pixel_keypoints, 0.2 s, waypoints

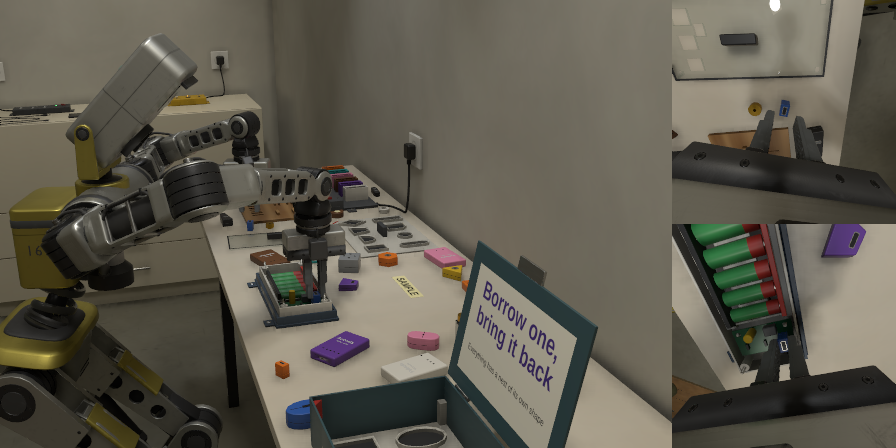R -39 126 1528, 3 95 31, 97 -10 23, 13. L -218 -43 2029, 3 95 30, -100 0 8, 28. Base. Camera 1430, -3 -95 -30

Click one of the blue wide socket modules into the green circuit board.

R477508500467599499490596501 L410404500 B500500500
